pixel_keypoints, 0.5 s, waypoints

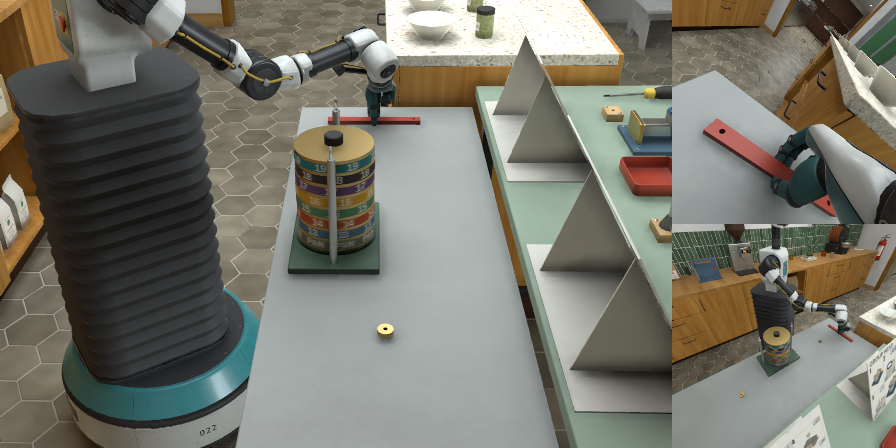R 101 -281 2048, 2 84 54, 5 -54 84, 19, tips 15 29 124, 24 62 125, 6 62 125, -9 40 60, -21 40 55. Base. Camera 878, -2 -84 -54

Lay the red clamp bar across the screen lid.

R537266495537334498537328493t501519494i499492497m499492497r499501497l500502496 B500500500
